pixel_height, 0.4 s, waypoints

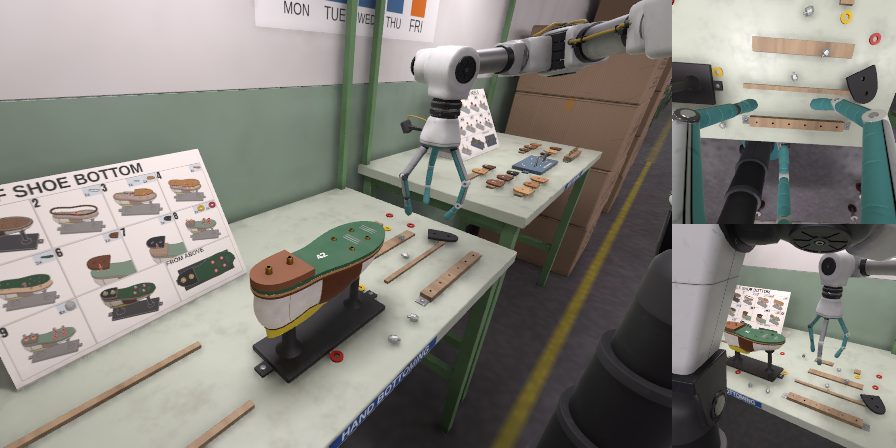R 224 315 721, 1 100 0, 94 0 35, 82, tips 0 -48 199, 41 24 200, -41 24 199. Base. Camera 482, 2 45 89, 100 -5 0

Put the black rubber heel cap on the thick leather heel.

R433211133500430500499t500500500i500500500m500500500 B500500500
